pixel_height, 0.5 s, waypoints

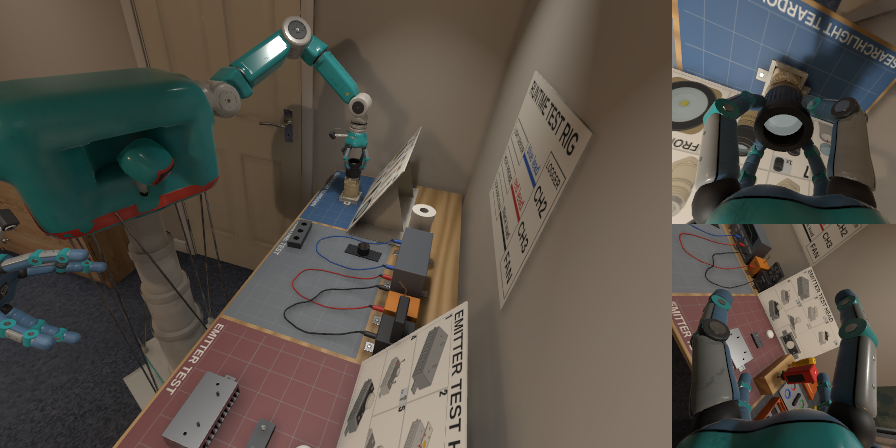R -331 353 299, 93 34 14, 19 -12 -98, 126, tips 0 -73 123, 72 0 123, 0 72 123, -72 0 123. L 96 517 1120, -1 100 -1, -74 0 68, 53, tips 0 34 123, 34 0 123, 0 -33 123, -32 0 123. Base. Camera 664, 3 58 82, 100 -5 0

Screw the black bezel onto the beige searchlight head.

R073299310501500500500 L353165139500511500485t500486496i480499494m499519494r519499493 B499500500
